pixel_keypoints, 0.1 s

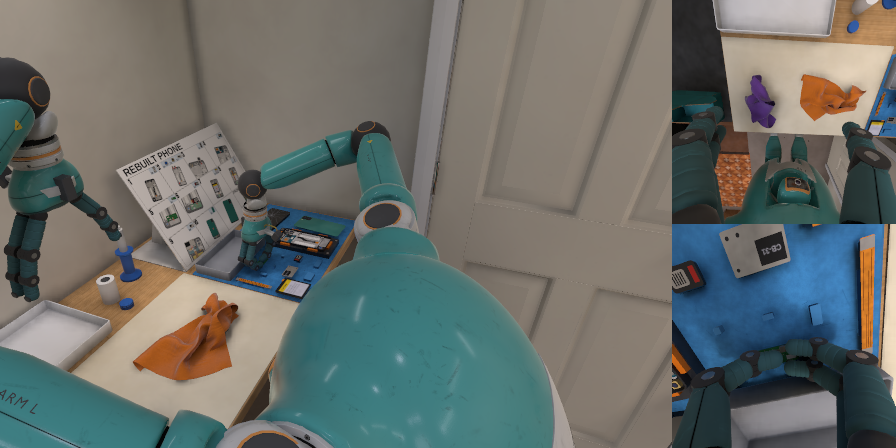R -205 108 1117, -2 87 50, -53 41 -74, 1, tips 0 -10 129, 12 10 131, -12 7 130. L -378 48 598, -2 86 51, 34 -47 81, 126, tips 0 75 145, 12 -74 147, -12 -74 147. Base. Camera 664, 2 -86 -50

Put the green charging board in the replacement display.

R420501500425556497422560503t500502499i500498499m500500500 L210435500 B500500500
